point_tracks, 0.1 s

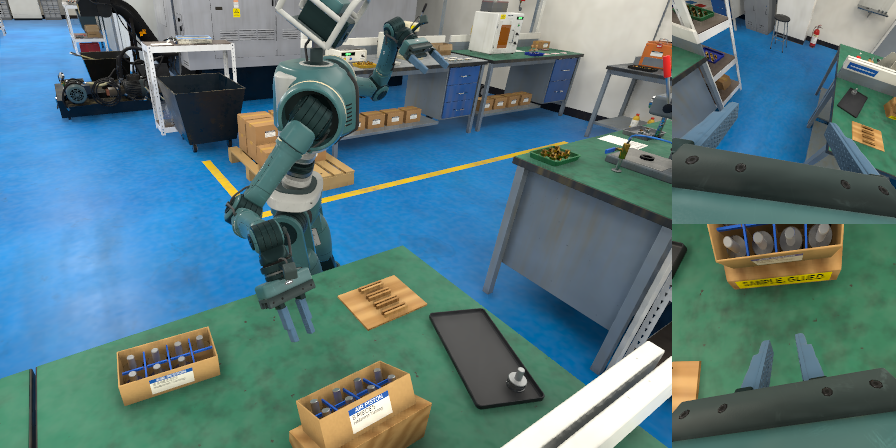R -71 221 860, 34 94 2, -76 29 -58, 30. L 328 -523 1392, 60 75 -28, -72 36 -59, 110. Base. Camera 726, 4 -86 -51
0: (280.3, 276.0, 0.857)
1: (310.1, 325.4, 0.874)
2: (290.6, 336.0, 0.845)
10: (410.0, 43.3, 1.425)
11: (421.9, 68.6, 1.353)
12: (444.6, 63.3, 1.430)
base: (0.000, 0.000, 0.000)

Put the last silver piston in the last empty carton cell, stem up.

0: (304.4, 279.4, 0.853)
1: (335.2, 327.5, 0.873)
2: (317.6, 339.2, 0.842)
10: (410.1, 43.3, 1.425)
11: (422.0, 68.6, 1.353)
12: (444.6, 63.3, 1.430)
